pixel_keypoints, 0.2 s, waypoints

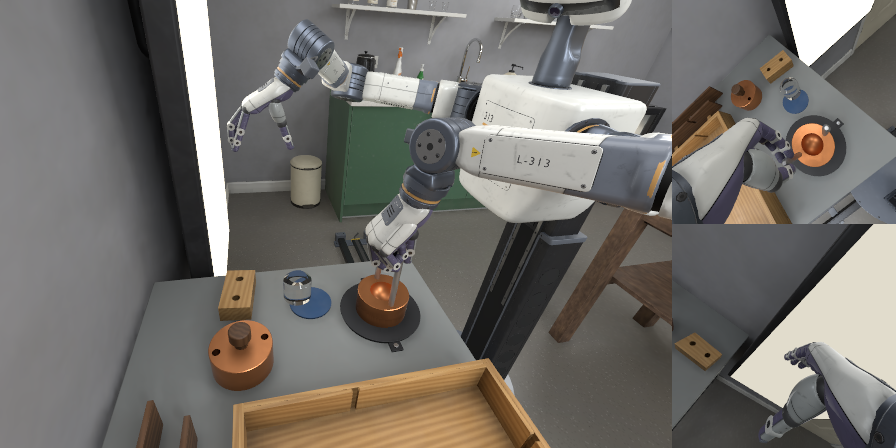R -160 -173 729, -7 84 54, -97 7 -22, 96, tips 15 -12 123, 21 106 124, 4 106 125, -13 107 122, -28 104 102. L 112 62 581, 35 71 61, 93 -34 -13, 7, tips 16 -37 124, 24 -58 125, 6 -59 125, -10 -40 60, -21 -40 54. Camera 529, 7 -84 -54

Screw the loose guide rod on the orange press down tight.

R423294501453380501399381501 L542462544568550496558550507t500485495i499507498m500509496r500500499l500500499
